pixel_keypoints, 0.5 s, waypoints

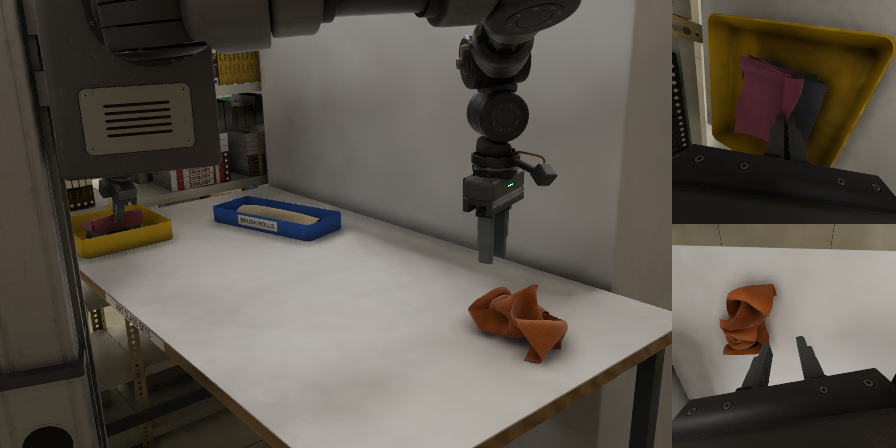R 239 41 1010, 4 96 29, -62 25 -74, 35. L -549 -19 1667, -22 78 59, 56 60 -57, 3. Base. Camera 514, -4 -96 -29

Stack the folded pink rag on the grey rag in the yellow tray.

R658425500663531502646548499 L288446493287503498284497495 B500500500
